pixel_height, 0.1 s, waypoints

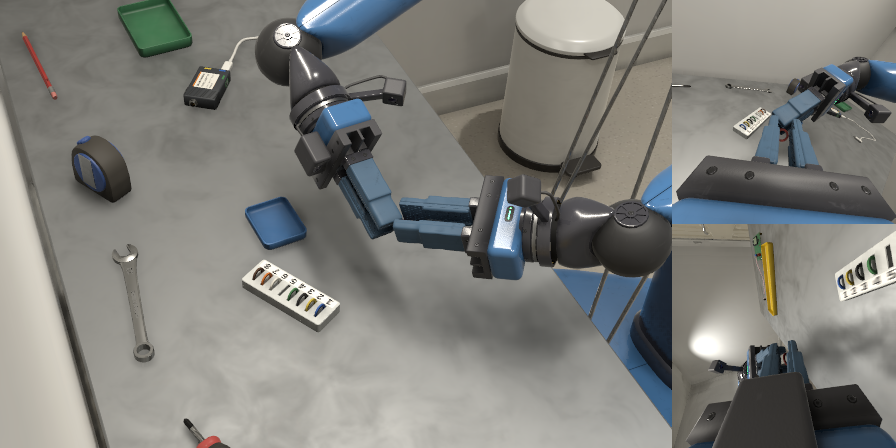R 55 746 760, 46 39 -80, -28 92 28, 13. L 84 739 752, -93 21 31, 27 -21 94, 18. Camera 854, 1 70 71, 100 -1 0

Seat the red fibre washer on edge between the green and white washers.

R381219108500500500492 L409220115500500499499
